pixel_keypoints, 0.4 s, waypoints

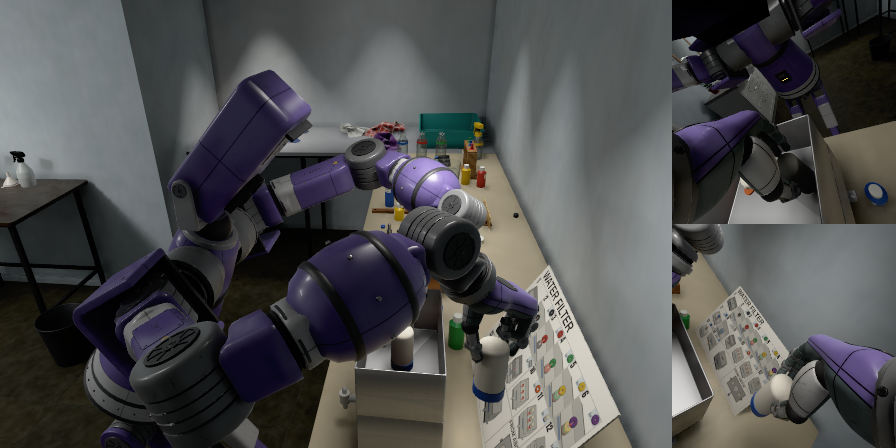R 214 169 643, 5 90 43, 94 -19 29, 34, tips 14 23 124, 24 72 125, 7 73 125, -10 43 56. L 138 160 949, 5 90 44, 98 -14 17, 46, tips 15 -16 125, 24 -76 125, 6 -77 125, -10 -40 63. Base. Camera 818, -4 -90 -43

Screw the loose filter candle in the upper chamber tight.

R664571500643689503667678496t503524493i498488497m499486496r500500500 L567544506572610522560634486t500500500i500501500m499501500r500500502 B500500500
